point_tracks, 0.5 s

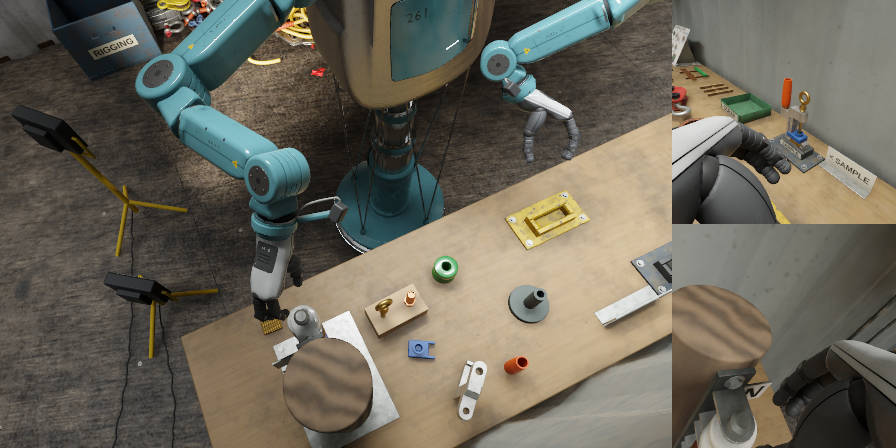R -77 118 719, 19 48 86, -44 82 -36, 40, tips 15 20 125, 21 74 126, 4 75 125. L 442 -143 910, 9 94 32, -100 8 4, 61, tips 15 -9 124, 21 -85 125, 4 -85 125. Base. Camera 1050, -8 -43 -90
0: (264.6, 265.7, 0.617)
1: (297.0, 279.0, 0.730)
2: (279.3, 311.1, 0.708)
3: (0.015, 0.020, 0.125)
4: (0.021, 0.074, 0.126)
5: (0.004, 0.075, 0.125)
10: (551.6, 94.2, 0.871)
11: (527.9, 155.8, 0.912)
12: (567.6, 152.3, 0.909)
13: (0.015, -0.009, 0.124)
14: (0.021, -0.085, 0.125)
15: (0.004, -0.085, 0.125)
base: (0.000, 0.000, 0.000)

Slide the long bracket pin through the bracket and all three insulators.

0: (248.0, 224.4, 0.622)
1: (282.6, 243.7, 0.736)
2: (264.7, 274.6, 0.714)
3: (0.015, 0.019, 0.125)
10: (551.5, 94.1, 0.872)
11: (527.8, 155.7, 0.912)
12: (567.4, 152.2, 0.909)
14: (0.021, -0.084, 0.125)
15: (0.004, -0.086, 0.125)
